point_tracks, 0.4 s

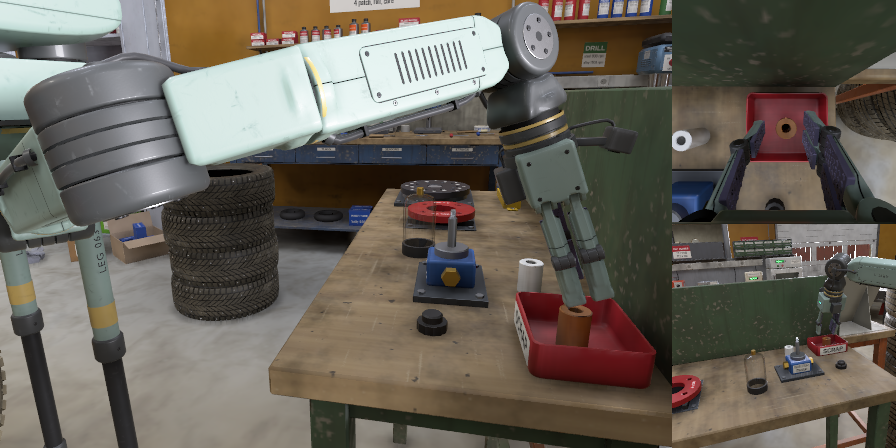R 258 54 493, 36 92 17, -23 26 -94, 48. Camera 1157, -2 -96 -27
0: (543.7, 168.9, 0.473)
1: (568.3, 263.0, 0.525)
2: (584.9, 286.4, 0.461)

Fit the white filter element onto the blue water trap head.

0: (526.1, 148.2, 0.534)
1: (548.4, 232.9, 0.592)
2: (563.6, 252.9, 0.517)
